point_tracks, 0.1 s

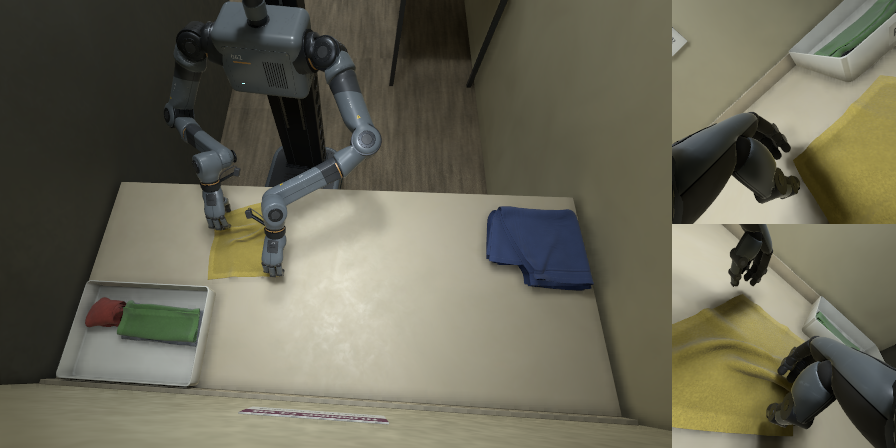R -390 -23 1257, 4 36 93, -3 93 -36, 43, tips 17 16 124, 26 75 125, 6 75 125, -15 77 121. L -206 127 1180, 4 39 92, 13 -91 38, 36, tips 17 -20 124, 26 -73 125, 6 -73 125, -15 -74 121. Base. Camera 1196, -4 -39 -92
0: (213.8, 202.7, 1.145)
1: (227.1, 208.6, 1.268)
2: (224.7, 224.8, 1.246)
3: (0.017, 0.016, 0.124)
4: (0.026, 0.075, 0.125)
5: (0.006, 0.075, 0.125)
6: (-0.015, 0.077, 0.121)
10: (265.8, 249.4, 1.069)
11: (275.2, 253.1, 1.190)
12: (271.9, 269.0, 1.169)
13: (0.017, -0.020, 0.124)
14: (0.026, -0.073, 0.125)
15: (0.006, -0.073, 0.125)
16: (-0.015, -0.074, 0.121)
base: (0.000, 0.000, 0.000)

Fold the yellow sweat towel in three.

0: (211.1, 201.0, 1.157)
1: (223.4, 208.3, 1.278)
2: (223.3, 221.5, 1.260)
3: (0.017, 0.021, 0.123)
4: (0.026, 0.071, 0.125)
5: (0.006, 0.072, 0.125)
6: (-0.015, 0.071, 0.121)
10: (261.7, 252.1, 1.081)
11: (271.3, 255.5, 1.202)
12: (268.5, 271.3, 1.180)
13: (0.017, -0.021, 0.124)
14: (0.026, -0.074, 0.125)
16: (-0.015, -0.075, 0.121)
